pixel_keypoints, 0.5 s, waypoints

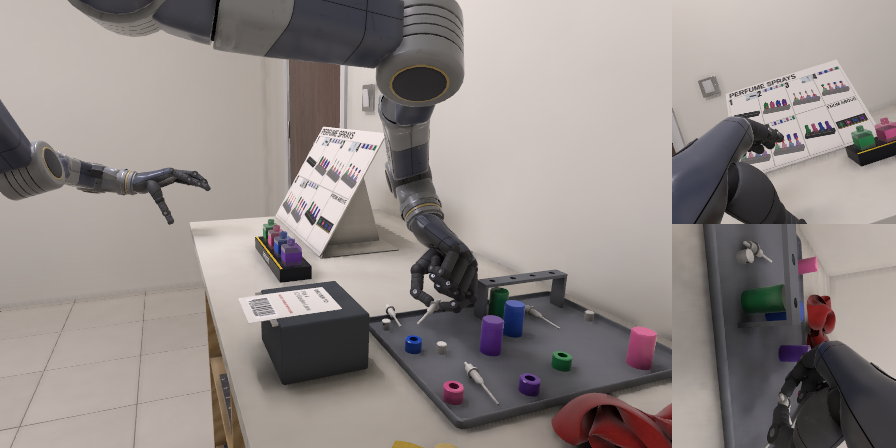R 142 124 658, -38 88 -30, 80 15 -58, 3, tips 18 32 107, 18 56 109, 6 44 69, -10 41 62, -21 39 56. L -365 -53 1130, 73 69 1, -68 72 -16, 96, tips 15 12 123, 21 -106 124, 4 -106 125, -13 -107 122, -28 -104 102. Base. Camera 1149, 1 -97 -24

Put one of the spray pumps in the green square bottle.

R556430568542538597553540609t500502498i501496497m500500500r500501498l500501499 L316416500 B500500500
